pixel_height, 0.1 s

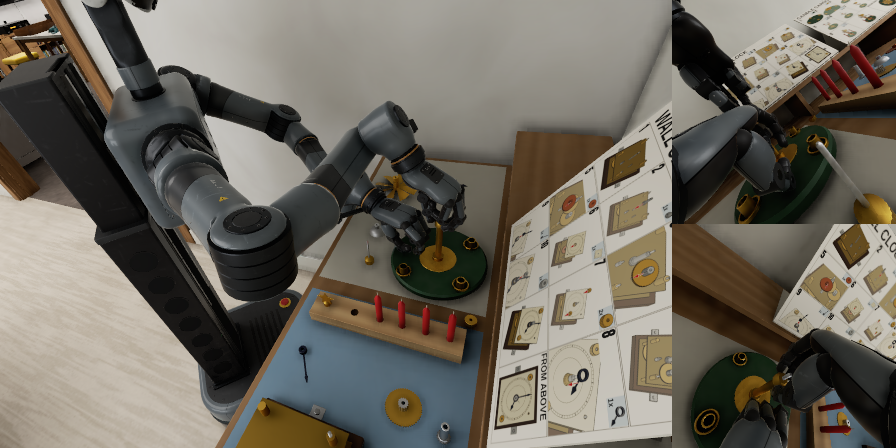R 142 494 540, 0 100 0, 81 0 -58, 19, tips 17 29 123, 25 65 125, 6 62 124, -14 42 57. L 95 591 546, 41 82 -40, -60 57 56, 7, tips 17 -29 106, 25 -61 109, 6 -44 75, -13 -40 67. Base. Camera 629, -9 66 75, 99 14 0

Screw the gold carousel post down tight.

R439219134500450501505t500497500i500501500m500502500r500500500 L415253032499500499507t499507502i500500499m500500500r500500500 B500500500
